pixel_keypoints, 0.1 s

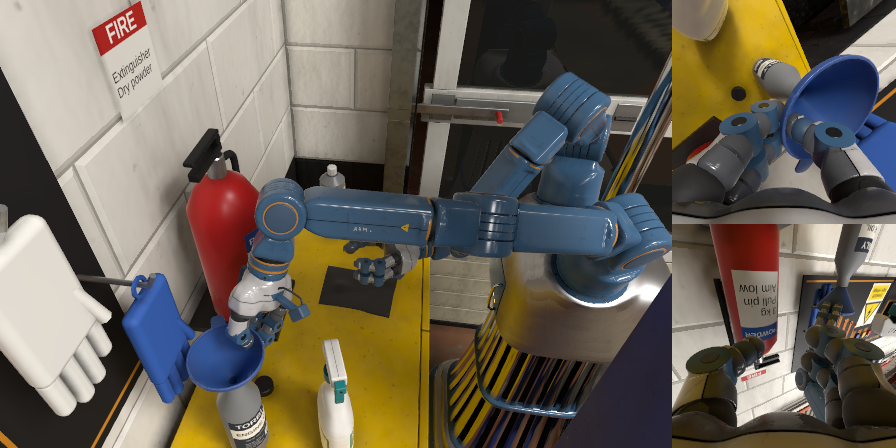R 46 65 892, -95 19 -25, 31 62 -72, 36, tips 0 -30 116, 15 28 117, -15 28 117. L -131 172 720, -26 89 38, -58 18 -80, 0, tips 0 11 115, 16 -8 119, -16 -8 119. Camera 861, -1 -76 -66

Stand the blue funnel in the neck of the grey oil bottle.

R578530500517533502528565498t500500500i500500500m500500500 L431565500410666497421657503t500502499i500497497m500496497
